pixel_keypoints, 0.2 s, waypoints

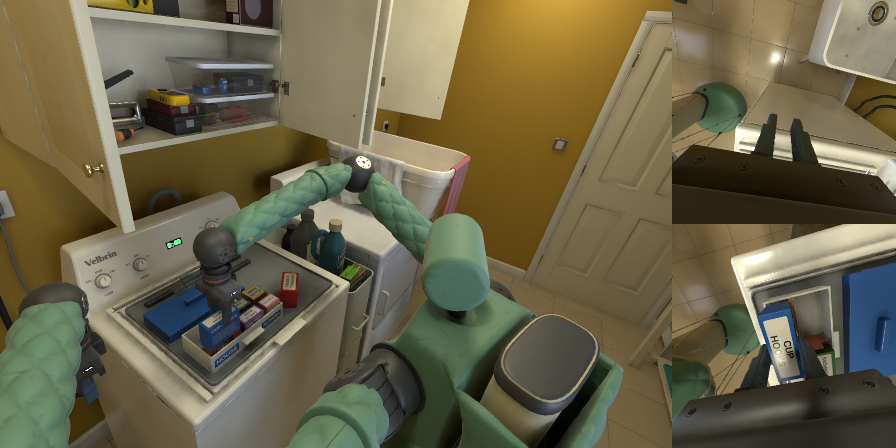R -291 232 848, -10 87 48, -82 -34 45, 37. L -477 320 648, -10 87 48, -83 -34 45, 20. Base. Camera 785, 10 -87 -48

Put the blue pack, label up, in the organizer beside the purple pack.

R382585509392648511379634507 L235682501 B500500500
